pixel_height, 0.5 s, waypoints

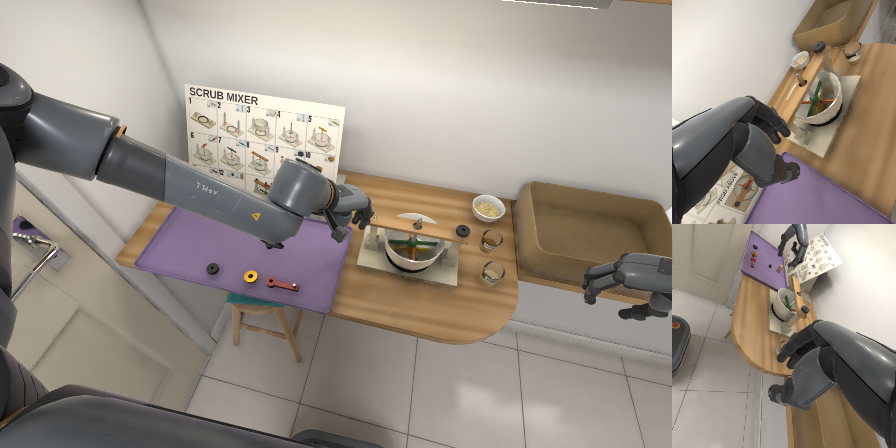R 470 530 233, 1 100 0, -77 1 64, 35, tips 17 21 123, 26 72 125, 6 73 124, -13 41 67. L 29 554 408, -1 100 1, -72 0 -69, 39, tips 17 -19 123, 26 -75 124, 6 -75 125, -13 -40 66. Base. Head 11 53. Camera 714, 0 80 61, 100 0 0

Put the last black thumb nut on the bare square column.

R610303184500500500501t500500500i500500500m500500500r500500500 L267244112499503500499t500500500i500501500m500500500r500499499 B500500500 E499500
